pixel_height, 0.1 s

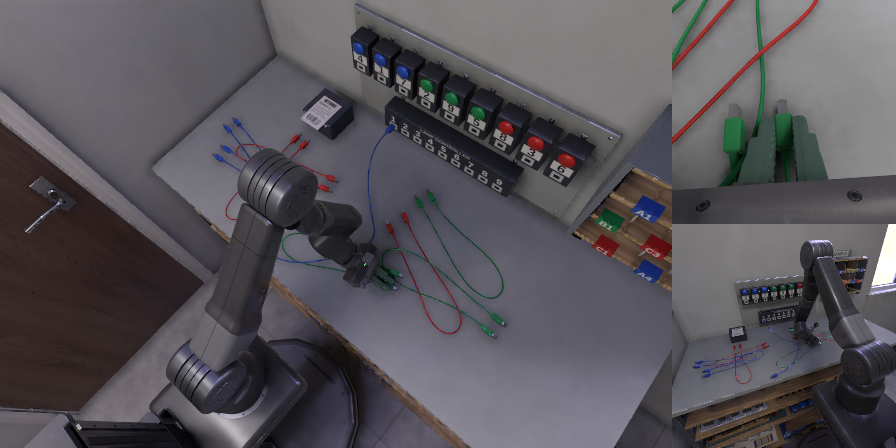R 4 1128 354, 63 71 -32, -46 0 -89, 13. Base. Camera 1145, -11 90 43, 99 12 0

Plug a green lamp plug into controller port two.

R386281032502500501487 B500500500
